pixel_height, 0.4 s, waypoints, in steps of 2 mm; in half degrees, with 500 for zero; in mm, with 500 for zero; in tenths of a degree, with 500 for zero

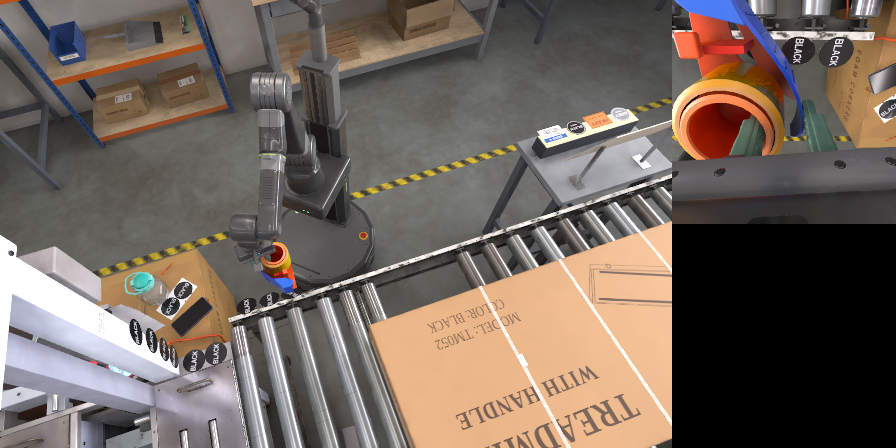R -307 1169 558, -1 100 0, -92 0 -40, 34. Base. Camera 2158, -5 86 51, 100 6 0

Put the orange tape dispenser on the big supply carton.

R260262495500500499466 B519425464
